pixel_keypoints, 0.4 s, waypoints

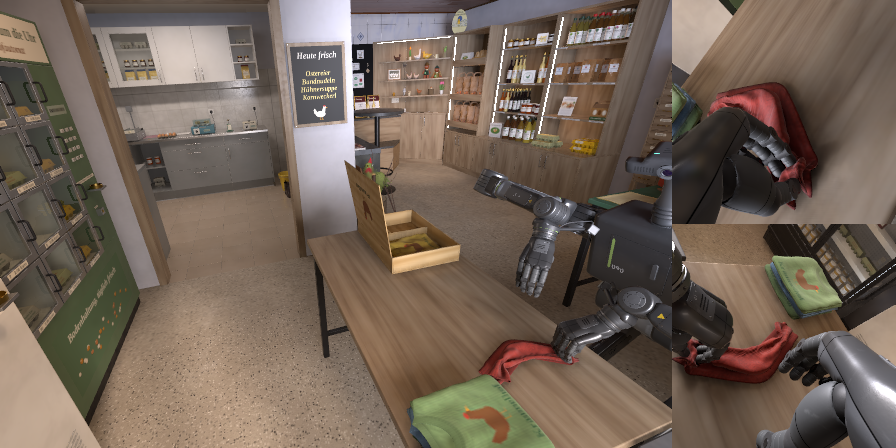R 586 179 919, 6 91 42, -62 36 -70, 62, tips 15 8 124, 21 85 125, 4 85 125, -12 86 121, -28 88 109. L 645 356 878, 5 91 42, 98 5 -21, 9, tips 15 -36 125, 21 -60 126, 4 -59 125, -13 -58 122, -28 -61 109. Base. Camera 1543, -6 -91 -42

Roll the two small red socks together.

R707537500700581496696600503t500499500i500499500m500500500r500500500l500500500 L737639503730689503722688501t500492500i500509500m500508500r500509500l501508500 B500500500
